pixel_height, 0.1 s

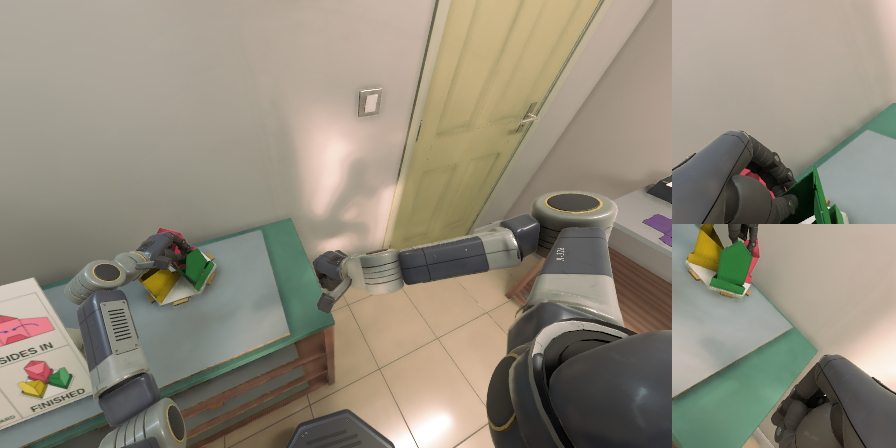R -28 530 318, -11 99 6, -66 -12 74, 0, tips 21 44 81, 17 48 125, 6 44 74, -10 40 66, -22 39 59. L -450 541 430, 12 91 39, 17 37 -91, 0, tips 15 -41 124, 23 -53 125, 6 -52 125, -10 -43 56, -22 -42 51. Base. Camera 675, 0 70 72, 100 0 0

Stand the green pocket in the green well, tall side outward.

R324284144500500500500t500500500i500500500m500500500r500500501l500500500 L184255131499488494500t501485494i499508497m499507496r500501500l501500500 B500500500
